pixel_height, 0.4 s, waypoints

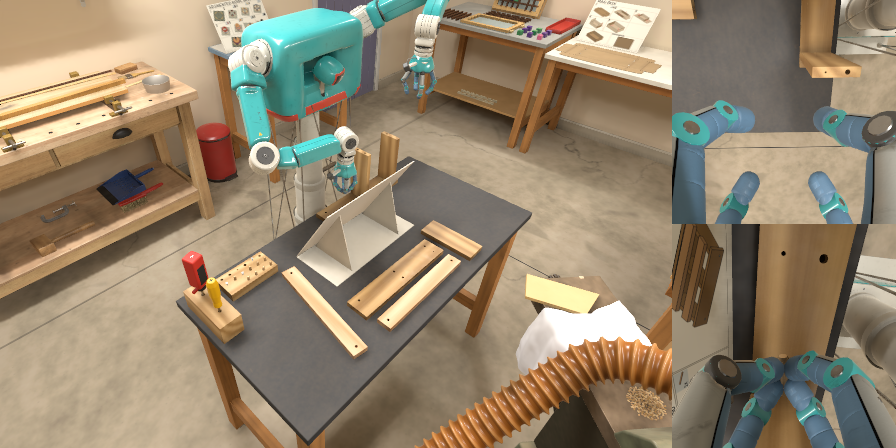R 39 931 1291, 0 100 1, -13 -1 99, 6, tips 0 -9 122, 10 0 122, 0 10 122, -10 0 122. L 290 608 1435, -2 100 0, -100 -2 -1, 56, tips 0 35 123, 34 0 123, 0 -34 123, -34 0 123. Base. Camera 1033, 0 65 76, 100 -1 0

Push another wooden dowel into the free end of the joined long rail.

R346153253501510501494t500506497i489500494m500489494r513500492 L417090425500500500499t500500500i500500500m500500500r500500500
